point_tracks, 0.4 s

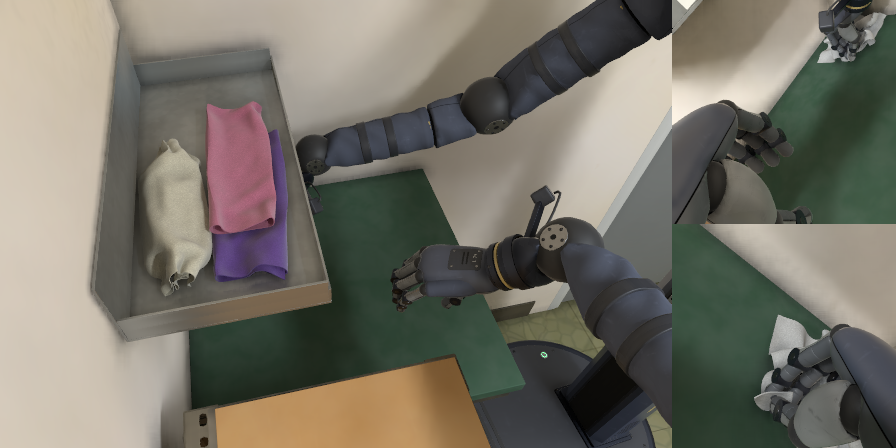R -147 28 1026, -5 65 76, -98 12 -16, 0, tips 16 46 121, 24 56 125, 4 58 125, -12 52 122, -28 54 110. L 132 100 731, -16 60 79, 94 32 -5, 46, tips 15 -17 124, 21 -77 125, 4 -77 126, -13 -78 122, -28 -80 109. Camera 818, -1 -64 -76
0: (258.3, 195.7, 0.935)
1: (267.3, 236.1, 1.027)
2: (257.4, 237.3, 1.024)
3: (0.016, 0.046, 0.121)
4: (0.024, 0.056, 0.125)
5: (0.004, 0.058, 0.125)
6: (-0.012, 0.052, 0.122)
7: (-0.028, 0.054, 0.110)
10: (455.4, 245.9, 0.637)
11: (448.3, 300.1, 0.729)
12: (405.0, 285.1, 0.733)
13: (0.015, -0.017, 0.124)
14: (0.021, -0.077, 0.125)
15: (0.004, -0.077, 0.126)
16: (-0.013, -0.078, 0.122)
17: (-0.028, -0.080, 0.109)

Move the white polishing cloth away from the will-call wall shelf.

0: (262.6, 193.3, 0.932)
1: (271.1, 234.0, 1.024)
2: (261.2, 235.2, 1.021)
3: (0.019, 0.069, 0.108)
4: (0.020, 0.039, 0.117)
5: (0.005, 0.047, 0.121)
6: (-0.012, 0.051, 0.121)
10: (458.7, 244.3, 0.630)
11: (451.1, 299.1, 0.723)
12: (407.4, 284.3, 0.726)
17: (-0.028, -0.079, 0.109)
